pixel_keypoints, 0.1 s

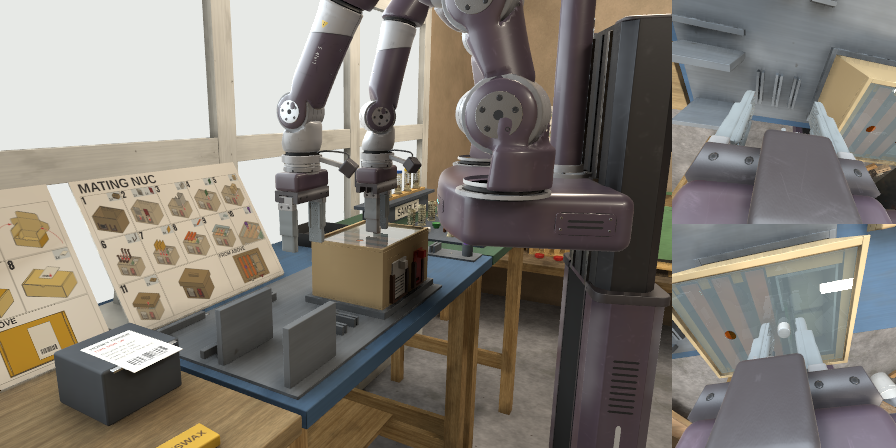R 87 1 1089, 2 98 21, 52 -19 83, 30. L -57 28 918, 1 98 21, 54 -19 82, 70. Base. Camera 379, -1 -98 -21

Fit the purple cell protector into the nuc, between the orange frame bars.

R540403501 L466422500
